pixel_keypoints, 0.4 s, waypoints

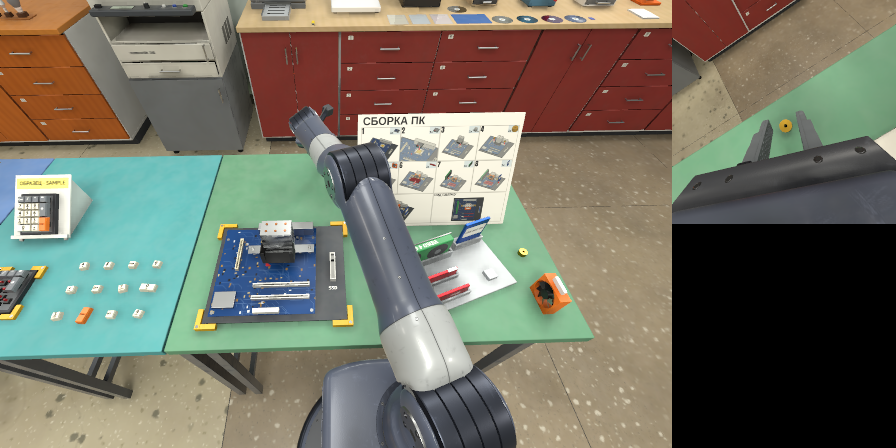R -43 -240 987, 15 6 99, 96 21 -16, 36. Base. Head 0 52. Camera 688, 0 -61 -79

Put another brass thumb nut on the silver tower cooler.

R477386535478400531493404531 B500500500
